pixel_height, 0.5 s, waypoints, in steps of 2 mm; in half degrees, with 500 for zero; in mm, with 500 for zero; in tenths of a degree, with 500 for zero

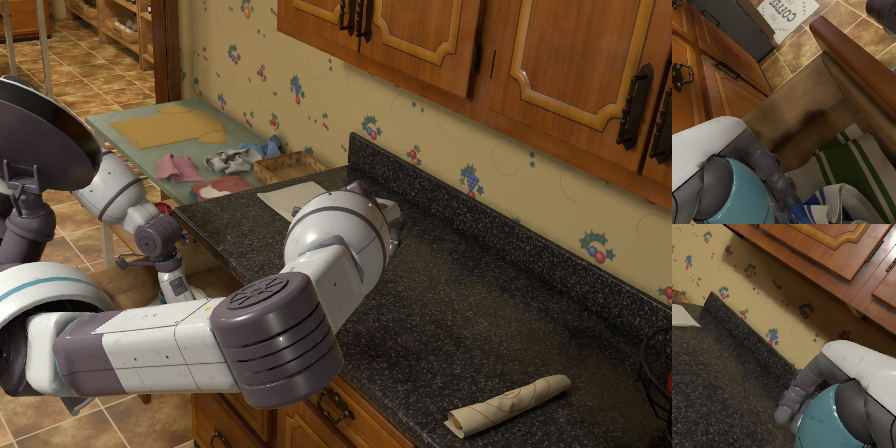R 123 748 1272, 15 95 28, 45 -32 84, 27, tips 21 34 153, 29 82 154, 6 81 155. L -322 1171 1601, -8 92 38, -64 -34 69, 0, tips 22 -43 154, 34 -64 154, 10 -64 156. Base. Camera 1957, 3 47 88, 100 -6 0

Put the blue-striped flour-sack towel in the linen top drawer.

R377254605500500500500t500500500i500500500m500501500 L178324393500500500500t503466485i495518491m497514492 B500500500
